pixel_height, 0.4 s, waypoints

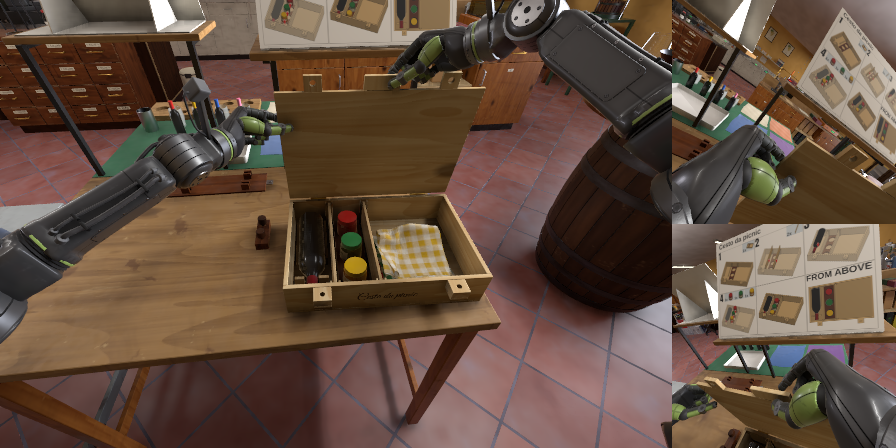R 106 167 585, -77 64 1, -7 -9 99, 5, tips 15 33 124, 16 61 126, 6 43 74, -10 40 66, -21 39 59. L -105 248 574, 86 22 45, 44 9 -89, 5, tips 15 -32 124, 16 -62 125, 6 -43 74, -10 -40 66, -21 -39 60. Base. Head -6 42. Camera 544, 0 67 74, 100 0 0

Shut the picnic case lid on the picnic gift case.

R392078377500500500501t500500500i500500500m500500500r500500500l500501500 L278123297500500500512t500508500i499492500m500500500r500500500l500500500 B500500500
